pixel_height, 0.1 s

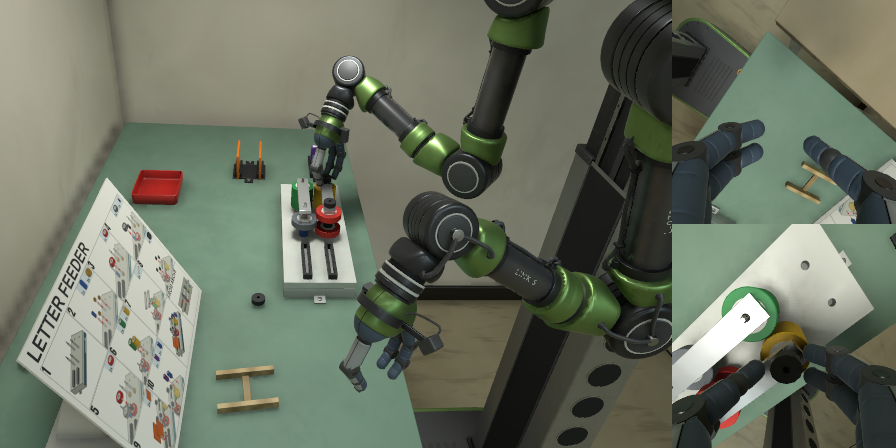R 31 638 1160, -1 100 0, 49 1 87, 33, tips 0 -25 145, 12 25 147, -12 24 147. L 106 594 528, 0 100 0, -78 0 -63, 34, tips 0 26 146, 12 -25 146, -12 -25 147. Base. Camera 773, 5 55 83, 100 -9 0

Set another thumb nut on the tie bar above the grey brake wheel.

R324175135500500500492t500504500i500495500m500496500 L374372178500500500499t500500500i500500500m500500500 B500500500
